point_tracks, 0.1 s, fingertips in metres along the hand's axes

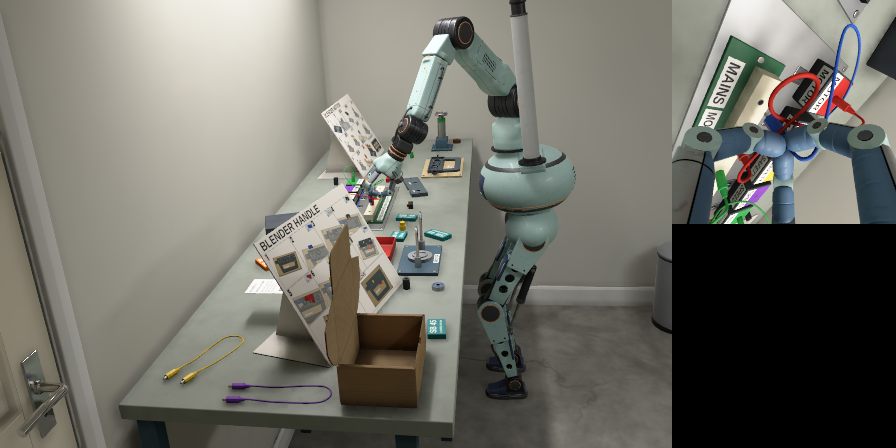R 110 -96 2214, -51 78 38, -85 -53 -5, 2, tips 0 -7 130, 10 4 132, -8 4 132. Base. Camera 1629, -9 -94 -34
0: (388.9, 163.2, 2.169)
1: (371.9, 195.0, 2.214)
2: (366.1, 191.4, 2.213)
3 thumb: (0.000, -0.007, 0.130)
4 index: (0.010, 0.004, 0.132)
5 middle: (-0.008, 0.004, 0.132)
base: (0.000, 0.000, 0.000)

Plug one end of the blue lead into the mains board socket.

0: (388.2, 164.9, 2.171)
1: (371.6, 197.1, 2.215)
2: (366.3, 193.9, 2.214)
3 thumb: (0.000, -0.005, 0.128)
4 index: (0.002, 0.001, 0.126)
5 middle: (0.001, 0.000, 0.126)
